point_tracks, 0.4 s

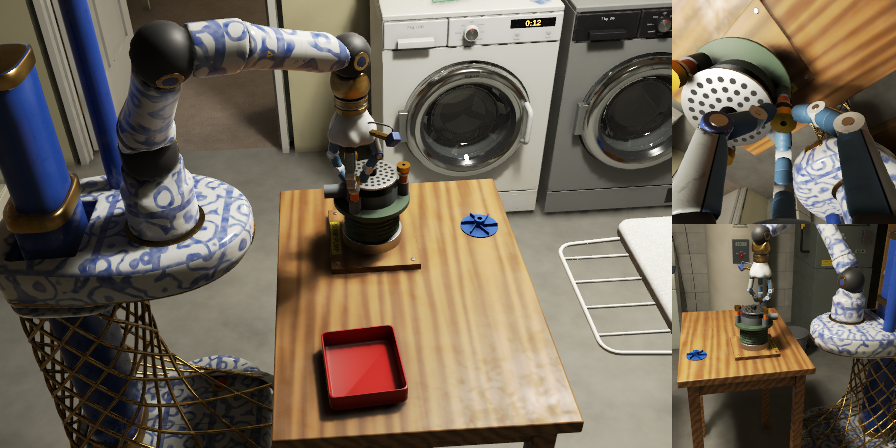R 34 -86 1406, 5 80 60, -92 27 -28, 19, tips 0 -17 146, 14 9 145, -17 9 147. Base. Camera 1784, -4 -79 -61
0: (351.0, 122.1, 1.334)
1: (362.7, 175.1, 1.412)
2: (343.6, 180.3, 1.401)
3: (0.000, -0.017, 0.146)
4: (0.014, 0.009, 0.145)
5: (-0.017, 0.009, 0.147)
base: (0.000, 0.000, 0.000)

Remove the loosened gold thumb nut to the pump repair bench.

0: (366.4, 131.8, 1.303)
1: (374.0, 186.5, 1.379)
2: (361.8, 189.8, 1.372)
3: (0.000, -0.002, 0.139)
4: (-0.002, 0.000, 0.136)
5: (0.002, -0.003, 0.135)
